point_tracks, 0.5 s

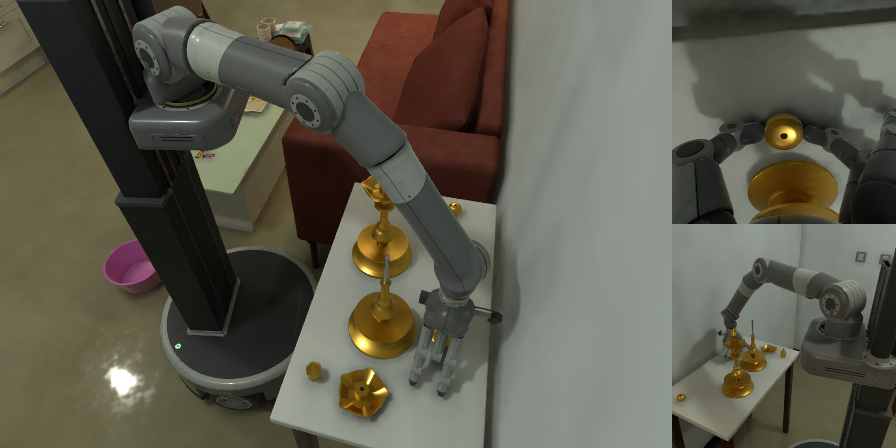R 242 262 1026, 3 67 74, -39 69 -61, 46, tips 0 -36 158, 30 125 157, 0 33 160, -30 125 157. Base. Camera 1672, -4 -67 -74
0: (448.2, 309.1, 0.937)
1: (443.6, 324.9, 1.046)
2: (436.7, 349.0, 1.006)
3: (0.000, -0.036, 0.158)
4: (0.030, 0.125, 0.157)
5: (0.000, 0.033, 0.160)
6: (-0.030, 0.125, 0.157)
base: (0.000, 0.000, 0.000)

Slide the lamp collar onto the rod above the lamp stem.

0: (447.6, 309.6, 0.939)
1: (442.2, 328.5, 1.042)
2: (437.0, 346.3, 1.012)
3: (0.000, -0.027, 0.155)
4: (0.030, 0.113, 0.166)
5: (0.000, 0.019, 0.155)
6: (-0.030, 0.113, 0.166)
